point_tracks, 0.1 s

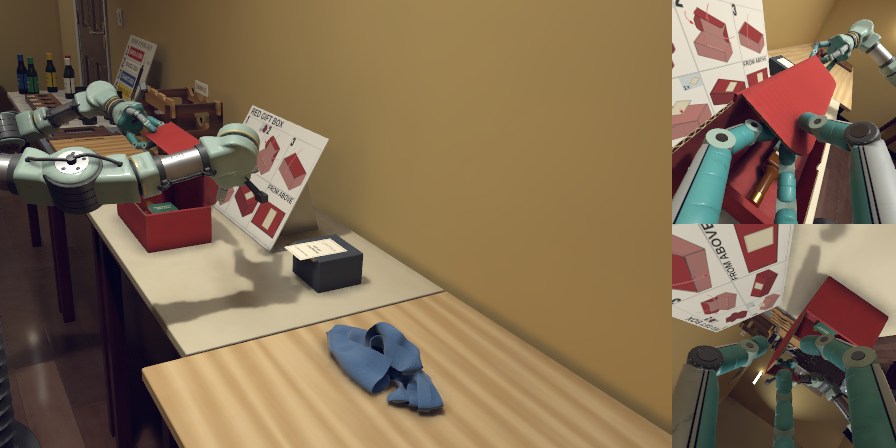R -237 -100 1436, -24 15 96, -94 22 -27, 37, tips 0 -26 147, 23 13 147, -23 13 146. L -463 -227 1695, 75 49 -45, -14 -54 -83, 24, tips 0 25 146, 9 -11 144, -19 -7 147. Base. Camera 635, 5 -93 -36
0: (230.4, 163.7, 1.320)
1: (238.6, 174.3, 1.443)
2: (213.0, 179.5, 1.428)
3: (0.000, -0.026, 0.147)
4: (0.023, 0.013, 0.147)
5: (-0.023, 0.013, 0.146)
10: (126.4, 115.2, 1.748)
11: (151.6, 129.1, 1.676)
12: (157.9, 140.1, 1.713)
13: (0.000, 0.025, 0.146)
14: (0.009, -0.011, 0.144)
15: (-0.019, -0.007, 0.147)
base: (0.000, 0.000, 0.000)

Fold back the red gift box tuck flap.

0: (230.5, 163.8, 1.321)
1: (238.7, 174.4, 1.443)
2: (213.0, 179.7, 1.428)
3: (0.000, -0.025, 0.147)
4: (0.023, 0.013, 0.146)
5: (-0.022, 0.013, 0.146)
10: (126.9, 110.4, 1.746)
11: (150.5, 122.2, 1.668)
12: (155.4, 139.3, 1.710)
13: (0.000, 0.031, 0.146)
14: (0.019, -0.012, 0.146)
15: (-0.021, -0.012, 0.147)
base: (0.000, 0.000, 0.001)
